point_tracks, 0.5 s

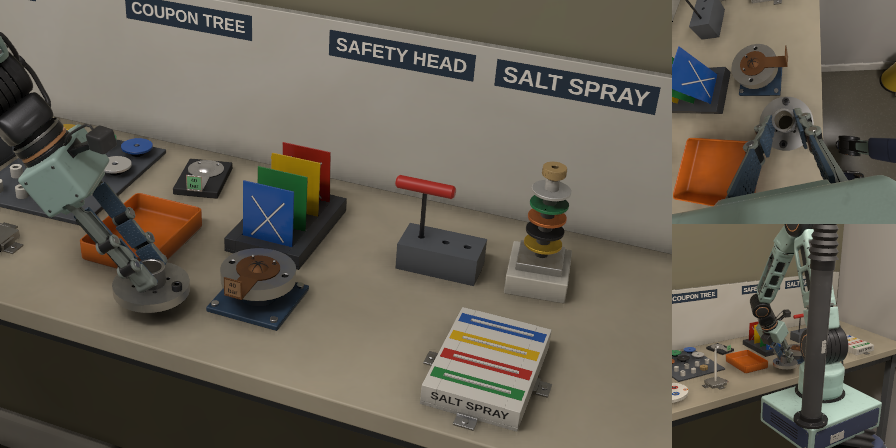R -238 50 1274, 54 75 38, -11 52 -85, 35. Base. Camera 775, 3 -86 -52
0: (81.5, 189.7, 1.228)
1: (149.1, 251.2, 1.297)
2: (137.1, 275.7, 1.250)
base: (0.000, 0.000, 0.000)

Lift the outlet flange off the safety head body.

0: (82.2, 201.7, 1.236)
1: (145.9, 269.7, 1.290)
2: (141.5, 278.7, 1.273)
